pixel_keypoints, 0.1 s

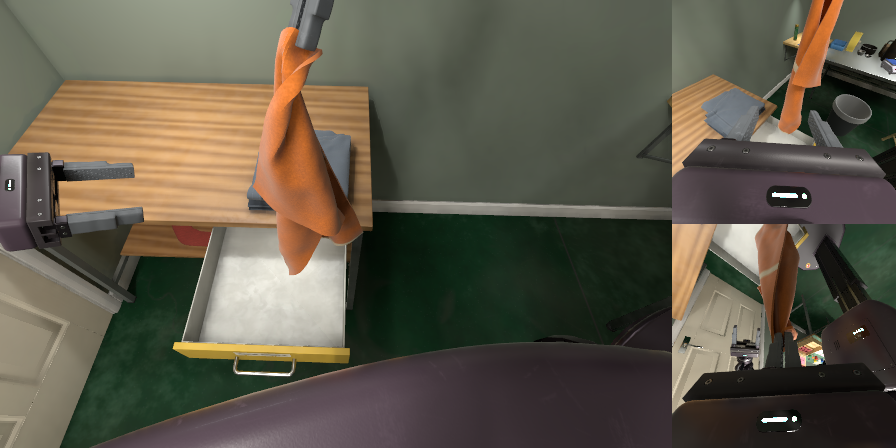R -30 -179 309, -34 79 51, 74 56 -38, 3. L -271 -41 429, 83 -14 54, 45 75 -49, 72. Base. Head -14 57. Camera 1576, 0 -54 -84

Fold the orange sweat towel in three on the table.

R508074501462215488478224496 L174469514301501498296423501 B500500500 E500500
